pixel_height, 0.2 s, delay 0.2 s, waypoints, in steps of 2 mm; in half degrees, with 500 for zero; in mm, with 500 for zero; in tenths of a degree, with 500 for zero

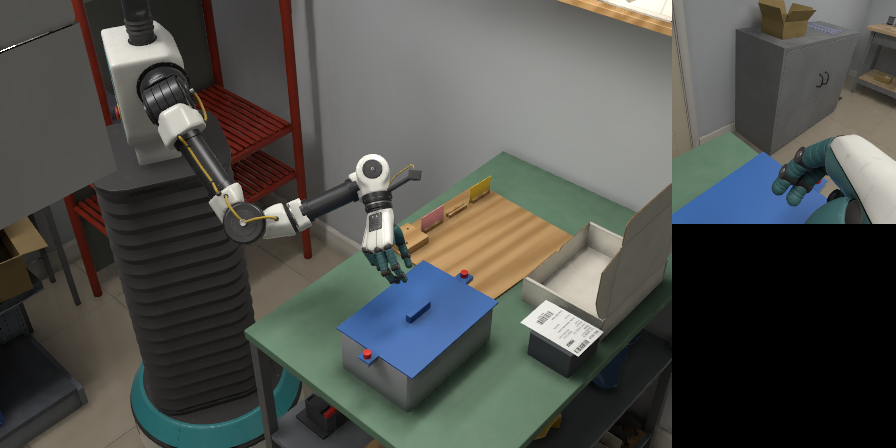R 88 1226 1359, 43 86 -27, -36 -11 -93, 42, tips 15 18 125, 24 75 125, 6 75 125, -10 40 66, -21 39 60. Base. Camera 2321, -3 63 78, 100 5 0

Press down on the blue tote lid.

R404268547500500500501t500500500m500501500r500500500l500501500 B501500500
